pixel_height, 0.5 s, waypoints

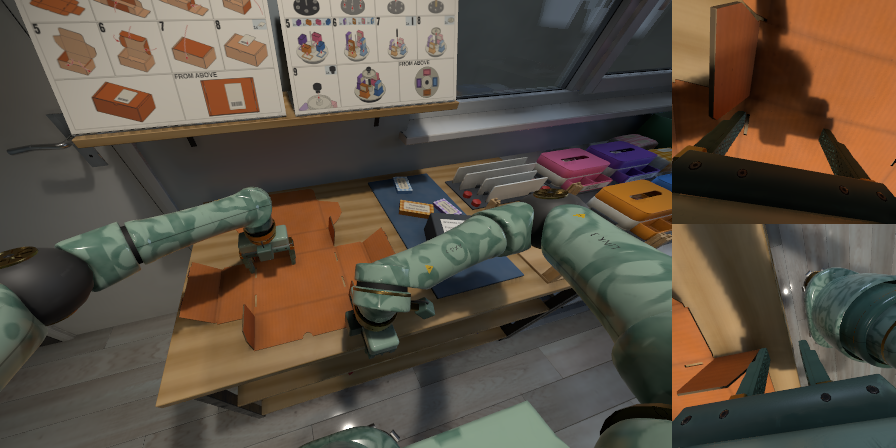R 62 493 157, -1 100 1, 25 1 -97, 40. L -173 514 348, 0 100 0, 97 0 26, 100. Base. Head -14 46. Camera 529, 0 72 70, 100 0 0

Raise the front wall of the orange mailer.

R361329036500500500500 L272264008500500501501 B500500500
